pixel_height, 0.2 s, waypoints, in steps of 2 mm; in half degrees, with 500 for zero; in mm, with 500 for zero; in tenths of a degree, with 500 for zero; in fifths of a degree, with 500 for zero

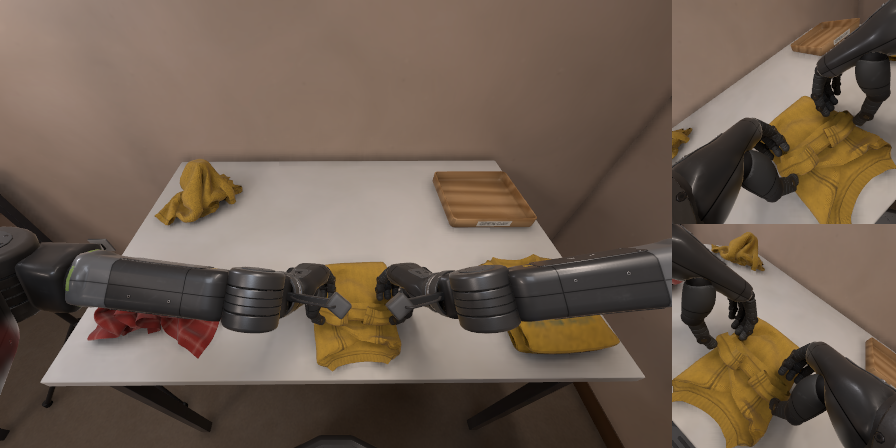R 101 505 267, -20 98 -5, -27 0 96, 35, tips 15 21 124, 21 72 125, 4 72 125, -13 72 121, -27 74 110. L -22 506 267, 20 98 -5, -25 0 -97, 35, tips 15 -22 124, 21 -72 125, 4 -72 126, -12 -72 122, -28 -74 109. Base. Head 0 42. Camera 1348, 0 72 69, 100 0 0

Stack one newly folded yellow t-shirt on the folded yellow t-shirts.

R387305422500500500499t500500500i500500500m500500500r500500500l500500500 L324305421500500500499t500500500i500500500m500500500r500500500l500501501 E499500
